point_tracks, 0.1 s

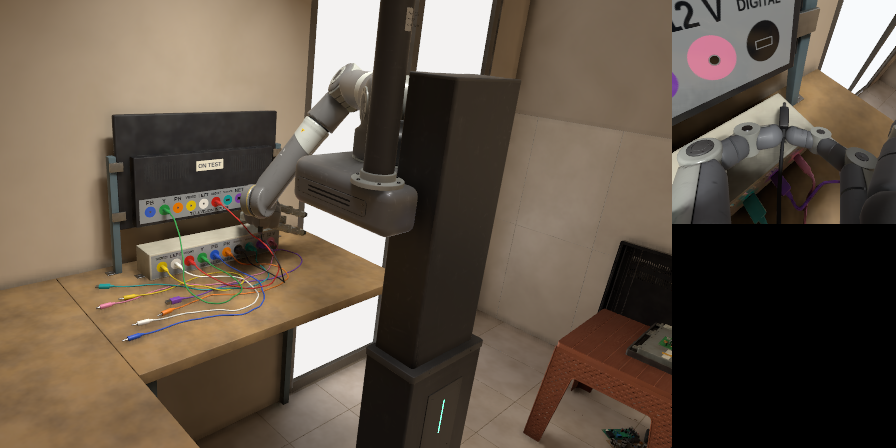R -233 -8 1698, -7 20 98, 100 7 6, 3, tips 0 -14 159, 30 124 157, 0 12 162, -30 124 157. Base. Camera 675, 8 -94 -33
0: (261.6, 212.4, 1.581)
1: (260.6, 220.3, 1.697)
2: (267.5, 220.7, 1.699)
3: (0.000, -0.014, 0.159)
4: (0.030, 0.124, 0.157)
5: (0.000, 0.012, 0.162)
6: (-0.030, 0.124, 0.157)
base: (0.000, 0.000, 0.000)

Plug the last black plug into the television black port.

0: (264.0, 209.5, 1.577)
1: (261.3, 217.5, 1.693)
2: (267.4, 217.8, 1.695)
3: (0.000, 0.008, 0.142)
4: (0.030, 0.126, 0.156)
5: (0.000, -0.023, 0.133)
6: (-0.030, 0.124, 0.158)
